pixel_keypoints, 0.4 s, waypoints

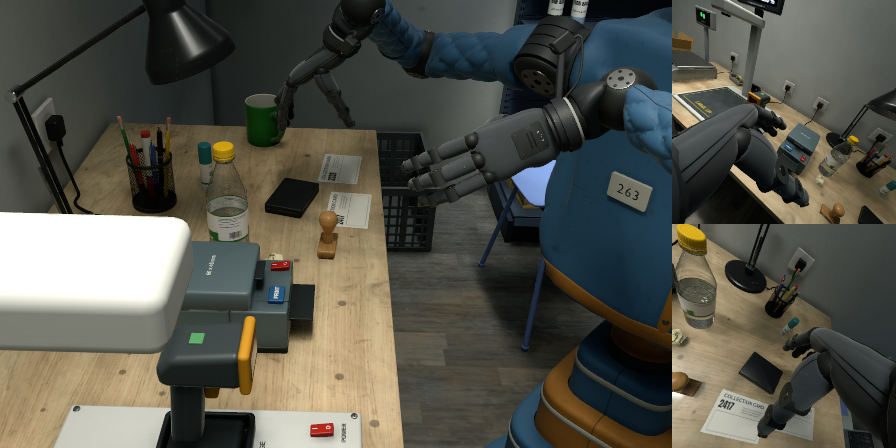R -36 -180 1214, 13 86 49, -95 -4 31, 96, tips 17 -14 121, 29 107 123, 6 109 124, -18 108 120. L 133 -82 867, -63 18 76, 66 -39 64, 94, tips 17 9 123, 29 -101 125, 6 -102 125, -17 -101 121. Camera 673, 2 -84 -53

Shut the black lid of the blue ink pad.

R468242498510341497449343498t500500500i500500500m500500500r500500500 L682362500629379502576426498t500500500i500500500m500500500r500500500
